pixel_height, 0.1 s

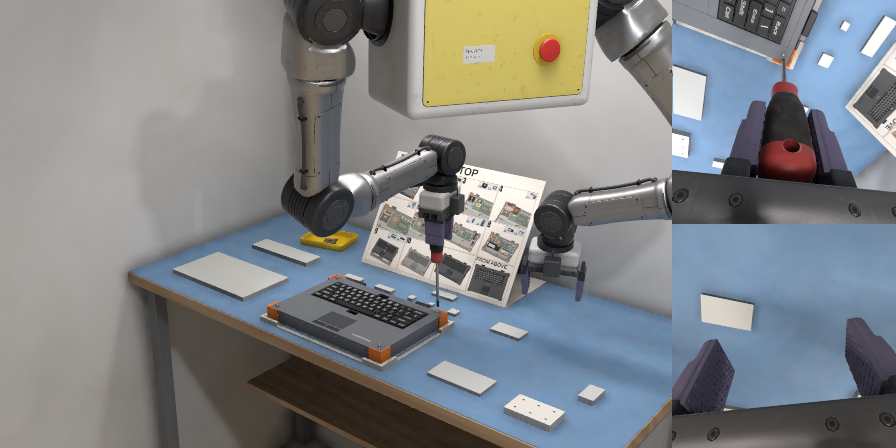R 430 709 1544, 6 98 17, 94 0 -34, 94. L 205 618 1611, 0 100 0, 51 0 86, 31. Base. Camera 829, 0 34 94, 100 1 0

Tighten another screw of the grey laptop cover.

R551287120500500500500 L438237208500440501491 B500500500
